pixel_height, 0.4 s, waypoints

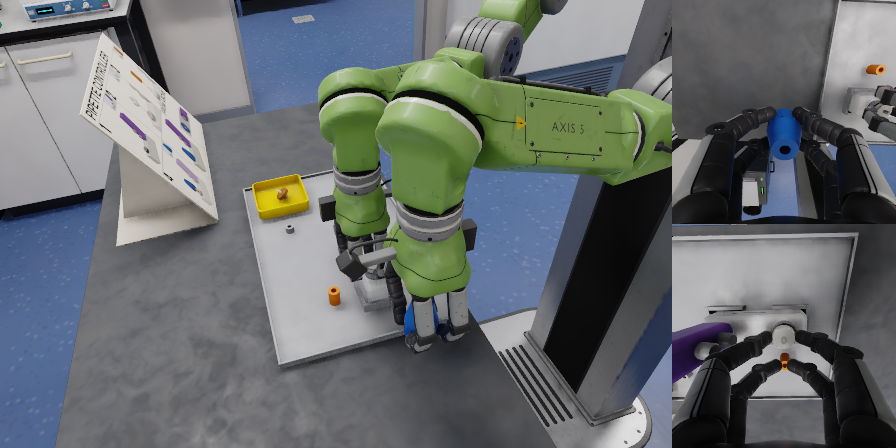R 2 498 493, 0 100 0, 27 0 -96, 23, tips 18 -19 147, 18 20 147, -18 10 145, -18 -10 145. L 66 434 333, 0 100 0, -28 0 96, 17, tips 19 16 146, 18 -16 145, -18 -15 145, -18 15 146. Base. Camera 570, -5 65 76, 100 7 0

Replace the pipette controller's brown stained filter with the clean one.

R361263072500500500504t500498500i500502500m500502500r500498500 L421321135500500500485t499493498i501512495m501508497r501490497 B500500500
